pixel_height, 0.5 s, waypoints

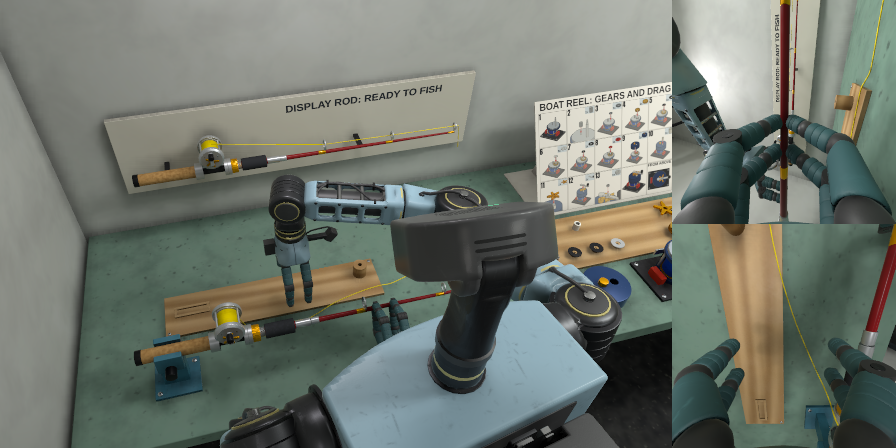R -84 874 732, 0 100 0, 26 0 -97, 91, tips 18 -54 131, 19 54 131, -19 54 131, -19 -54 131. L 103 896 674, -25 -34 91, -8 94 33, 0, tips 19 9 130, 19 -8 130, -19 -8 131, -19 9 130. Base. Camera 995, 0 70 72, 100 0 0

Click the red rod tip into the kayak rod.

R292278121500500500499t500500500i500500500m500501500r500500500 L379307100500499500499t500468477i500542460m500545457r500457461 B500500500
